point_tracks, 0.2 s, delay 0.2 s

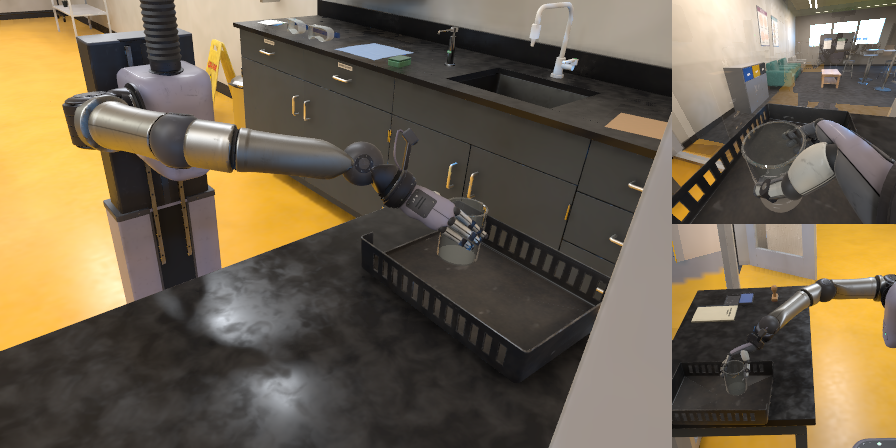R 211 0 868, 63 36 68, 53 44 -72, 66, tips 13 4 105, 17 84 106, 4 80 105, -10 78 102. Camera 533, 3 -86 -50
0: (423.2, 194.7, 0.786)
1: (442.6, 212.2, 0.899)
2: (478.6, 234.7, 0.836)
3: (0.013, 0.004, 0.105)
4: (0.017, 0.084, 0.106)
5: (0.004, 0.080, 0.105)
6: (-0.010, 0.078, 0.102)

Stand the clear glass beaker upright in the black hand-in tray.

0: (420.2, 211.4, 0.801)
1: (443.3, 227.3, 0.908)
2: (472.3, 246.3, 0.857)
3: (0.014, 0.027, 0.103)
4: (0.017, 0.074, 0.108)
5: (0.004, 0.073, 0.105)
